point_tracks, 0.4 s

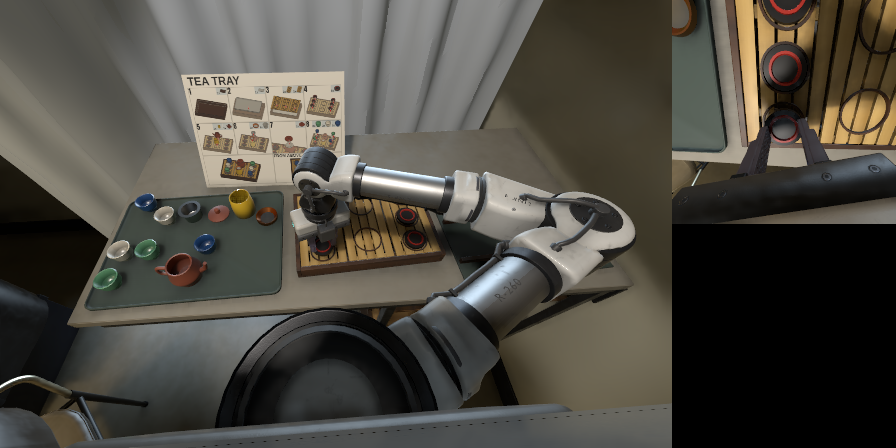R -31 44 624, 0 57 82, 93 -31 21, 37. Base. Camera 607, 0 -58 -82
0: (318.8, 210.4, 0.526)
1: (309.9, 246.0, 0.618)
2: (333.0, 238.0, 0.630)
base: (0.000, 0.000, 0.000)

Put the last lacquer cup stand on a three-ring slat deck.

0: (319.1, 213.6, 0.534)
1: (311.4, 247.8, 0.627)
2: (331.9, 240.7, 0.638)
